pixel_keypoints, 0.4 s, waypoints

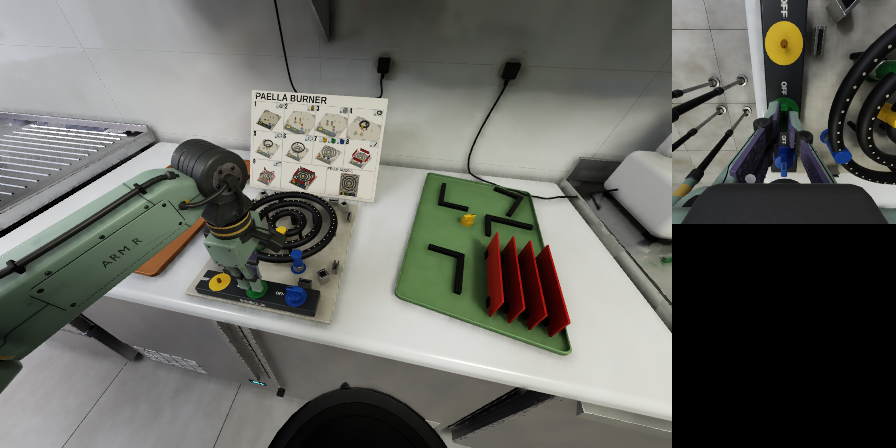R -165 109 492, -1 73 69, 21 -67 71, 9. Base. Head 11 43. Camera 487, 0 -73 -68

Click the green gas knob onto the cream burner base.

R400517499411594489421568508 E499500
